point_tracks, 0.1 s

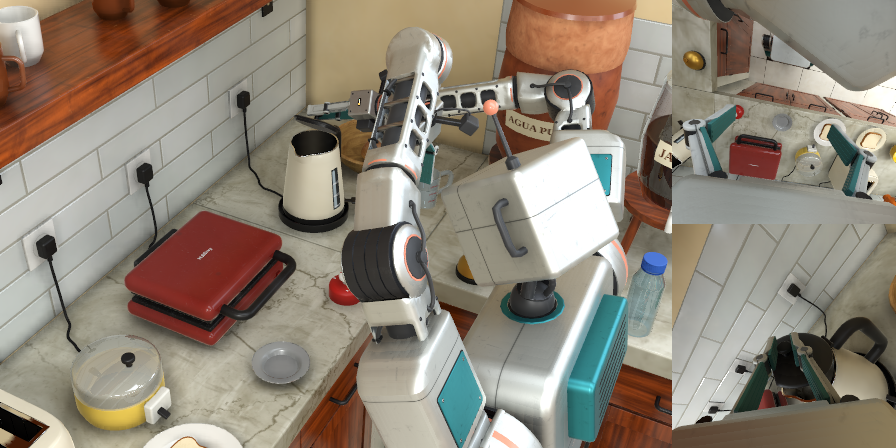R -43 -268 2054, -82 -2 57, 55 22 81, 23. L 118 -33 1425, -2 81 58, -46 51 -73, 144. Camera 1262, 2 -81 -58
0: (359.2, 108.7, 1.986)
1: (312.2, 108.7, 2.037)
2: (322.2, 114.5, 2.071)
10: (411.1, 140.6, 1.355)
11: (385.2, 228.4, 1.365)
12: (424.8, 179.8, 1.484)

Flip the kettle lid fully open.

0: (363.6, 102.4, 2.001)
1: (316.4, 102.3, 2.049)
2: (325.0, 111.3, 2.081)
10: (411.0, 140.4, 1.355)
11: (385.3, 228.2, 1.366)
12: (424.8, 179.7, 1.485)
